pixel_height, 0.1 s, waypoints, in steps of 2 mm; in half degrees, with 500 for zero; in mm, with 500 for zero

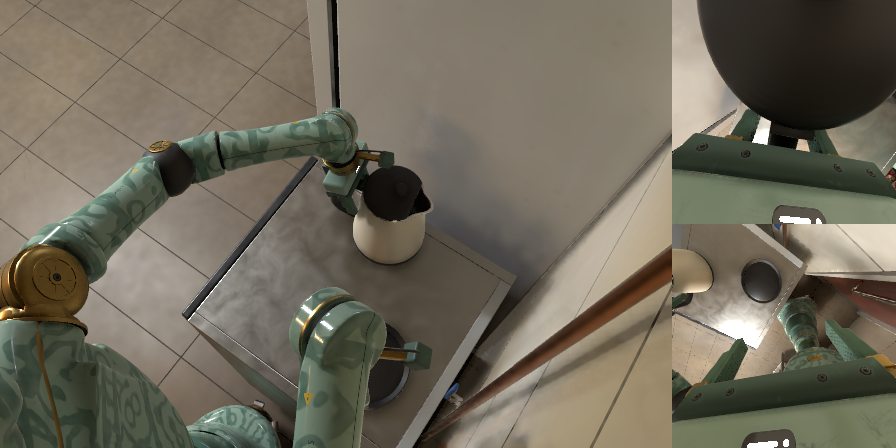R -12 773 133, 0 100 0, 17 0 -99, 110. L 19 1094 548, 23 97 -10, -41 0 -91, 56. Camera 2153, -2 91 40, 100 2 0

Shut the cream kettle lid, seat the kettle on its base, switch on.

R341374690500500500500 L358196529500500499499
